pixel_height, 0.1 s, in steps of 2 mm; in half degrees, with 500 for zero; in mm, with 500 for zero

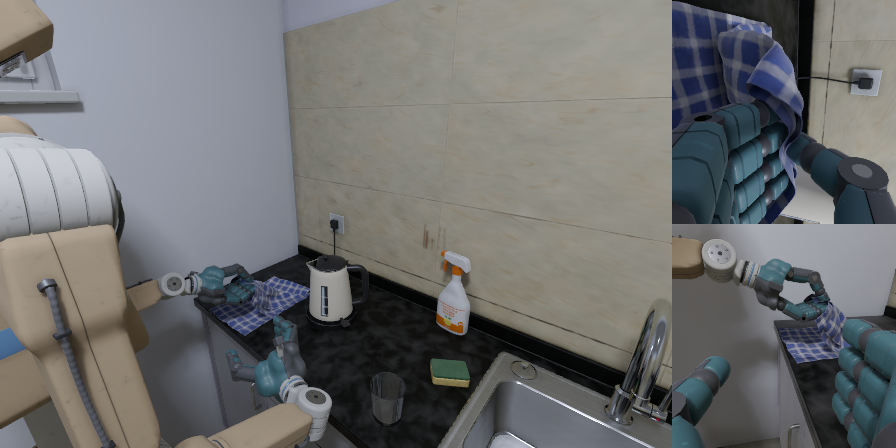R -223 590 698, -59 4 81, 81 1 59, 109, tips 0 -69 181, 43 66 184, 14 66 184, -14 66 184, -43 66 184. L -341 583 1019, 64 37 68, 25 -93 27, 0, tips 0 14 181, 43 -7 184, 14 -7 184, -14 -7 184, -43 -7 184. Camera 1515, -1 34 94, 100 3 0

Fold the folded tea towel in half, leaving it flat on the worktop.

R257345463500500500501t500499500i500500500m500500500r500500500l500500499 L243286461t500470484i500514494m500514494r500514494l500513494
